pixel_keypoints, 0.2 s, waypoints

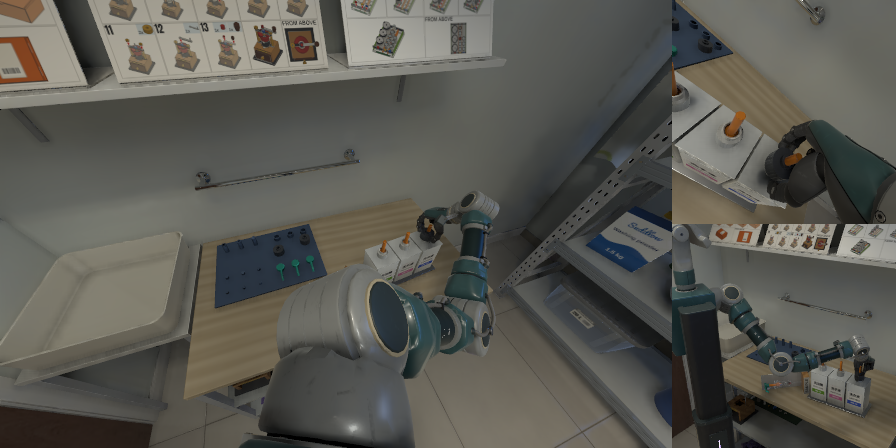R 328 35 801, 1 73 69, -40 -63 67, 48, tips 15 15 124, 24 78 126, 6 78 125, -10 40 65, -22 39 58. Base. Head -84 45. Camera 779, 0 -70 -71

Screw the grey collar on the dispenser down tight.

R600474497597518512582507487t500500500i500500500m500500500r500500501l501500501 B500500500
